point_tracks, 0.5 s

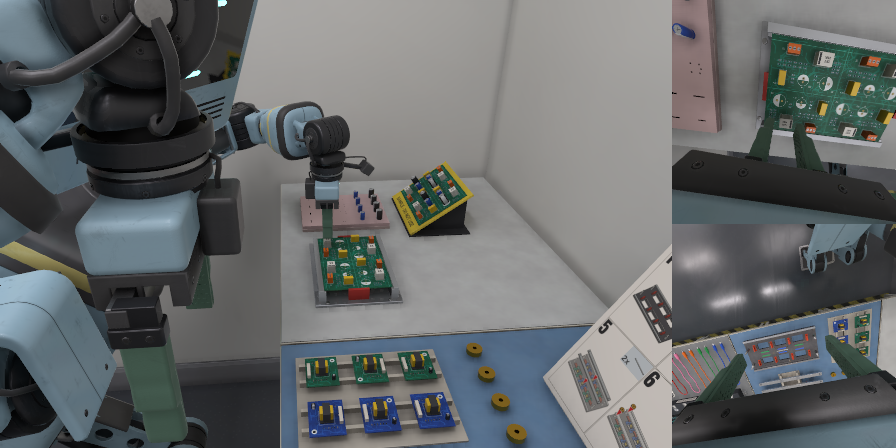R -100 81 325, 0 89 47, -10 -46 88, 110. L -18 10 1059, 0 89 46, 1 46 -89, 28. Base. Camera 570, 1 -88 -47
0: (153.1, 177.1, 0.269)
1: (162.7, 426.5, 0.268)
2: (198.3, 288.3, 0.382)
10: (326.0, 176.0, 1.004)
11: (326.7, 233.0, 1.038)
12: (326.7, 222.5, 1.080)
base: (0.000, 0.000, 0.000)

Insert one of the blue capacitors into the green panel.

0: (153.2, 177.0, 0.269)
1: (162.8, 426.3, 0.268)
2: (198.4, 288.2, 0.382)
10: (335.7, 166.3, 1.031)
11: (329.6, 220.5, 1.073)
12: (342.5, 213.8, 1.102)
